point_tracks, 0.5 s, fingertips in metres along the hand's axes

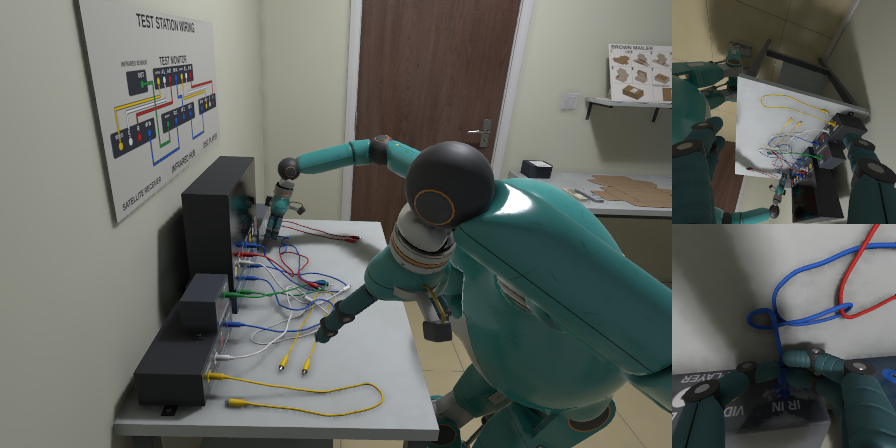R -212 43 1385, -29 91 30, 3 32 -95, 4, tips 0 -13 130, 12 7 130, -12 10 132. L 58 125 522, -15 67 73, -97 6 -26, 126, tips 0 75 145, 12 -74 147, -12 -74 147. Base. Camera 613, 4 -92 -38
0: (279.3, 202.2, 1.349)
1: (270.6, 234.9, 1.396)
2: (269.8, 237.4, 1.373)
3 thumb: (0.000, -0.013, 0.130)
4 index: (0.012, 0.007, 0.130)
5 middle: (-0.012, 0.010, 0.132)
10: (409.3, 266.6, 0.435)
11: (324.5, 332.0, 0.503)
12: (435.6, 317.9, 0.541)
13 thumb: (0.000, 0.075, 0.145)
14 index: (0.012, -0.074, 0.147)
15 middle: (-0.012, -0.074, 0.147)
base: (0.000, 0.000, 0.000)

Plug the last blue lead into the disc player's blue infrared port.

0: (274.1, 201.6, 1.347)
1: (265.4, 234.5, 1.392)
2: (264.7, 236.7, 1.373)
3 thumb: (0.000, 0.004, 0.119)
4 index: (0.012, -0.005, 0.123)
5 middle: (-0.012, -0.006, 0.122)
10: (409.0, 266.8, 0.435)
11: (324.3, 332.1, 0.503)
12: (435.4, 318.0, 0.541)
